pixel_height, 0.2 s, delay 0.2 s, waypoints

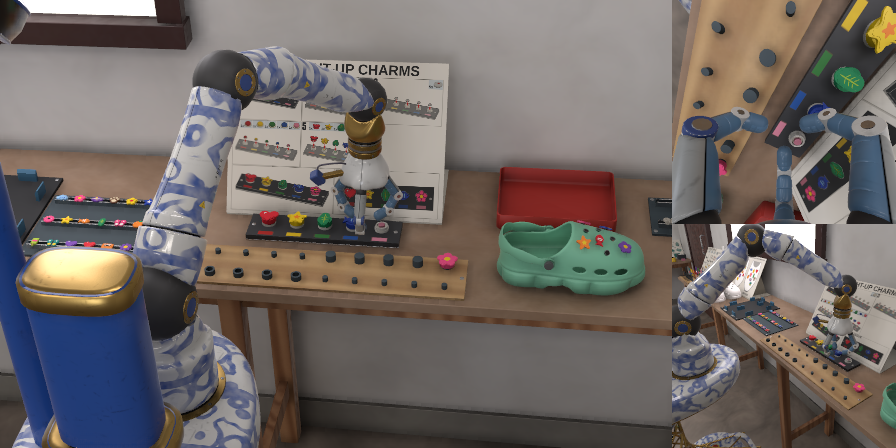R -1 1186 1676, -4 100 -3, 17 3 99, 39, tips 0 -28 133, 24 14 133, -23 14 132. Base. Camera 1236, -3 58 82, 100 4 0

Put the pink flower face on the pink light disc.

R410234046498500501499t500500500i500500500m500500500 B500501500
